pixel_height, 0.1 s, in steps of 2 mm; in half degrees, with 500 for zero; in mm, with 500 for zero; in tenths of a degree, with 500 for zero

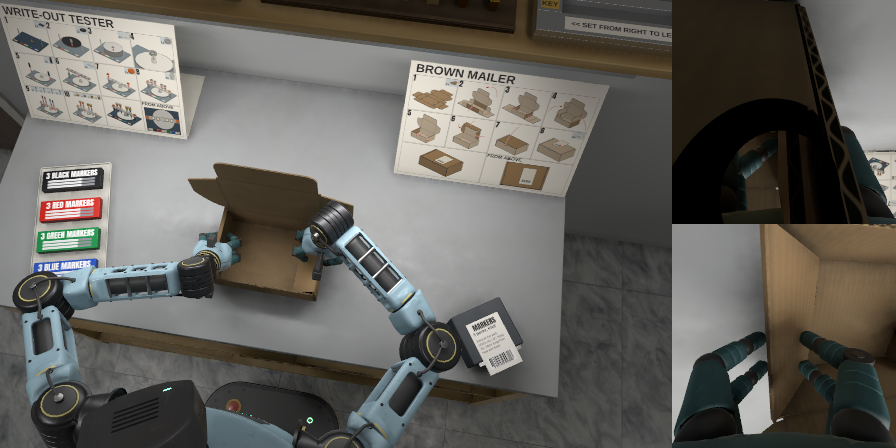R -67 1288 387, -18 98 2, -97 -18 15, 34, tips 18 -26 130, 19 24 130, -19 24 130, -19 -26 130. L -289 1319 422, 5 81 59, -99 -3 13, 4, tips 18 9 129, 19 -11 128, -19 -12 128, -19 8 128. Base. Camera 2165, -2 94 33, 100 2 0

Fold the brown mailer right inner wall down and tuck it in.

R317252437498500489493t500503500i500495499m500496499r500504499 L223243414504501499496t500491496i500511496m500512496r500484493 B500500500
